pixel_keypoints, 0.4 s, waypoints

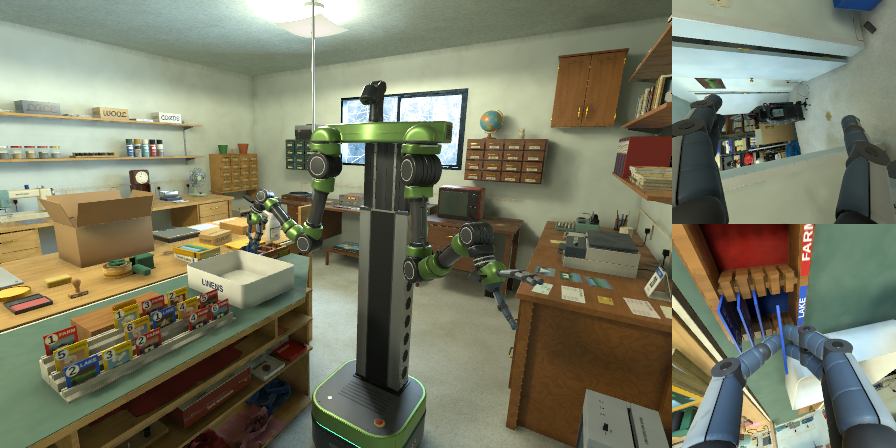R -419 87 1788, 1 98 -18, 83 -11 -54, 0, tips 0 -10 145, 12 6 146, -12 6 146. L 484 204 906, 32 50 -81, -11 86 49, 126, tips 0 75 145, 12 -74 147, -12 -74 147. Base. Camera 587, 1 -98 -22

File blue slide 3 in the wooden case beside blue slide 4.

R415488492416522500419522500t500507497i500492497m500493497 L654574499675647501696584499 B501500500
